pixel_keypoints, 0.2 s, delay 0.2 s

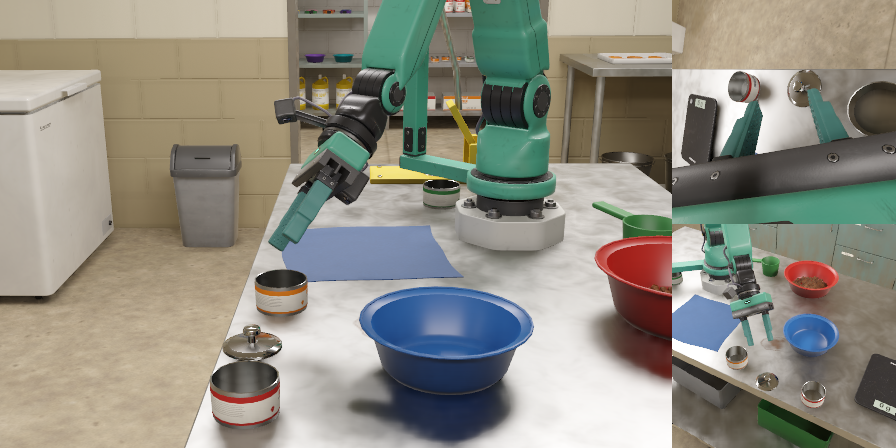R -56 12 944, -50 80 -33, -33 17 93, 50. Camera 413, -1 -95 -30

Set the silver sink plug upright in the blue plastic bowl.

R496467504461591504419571484
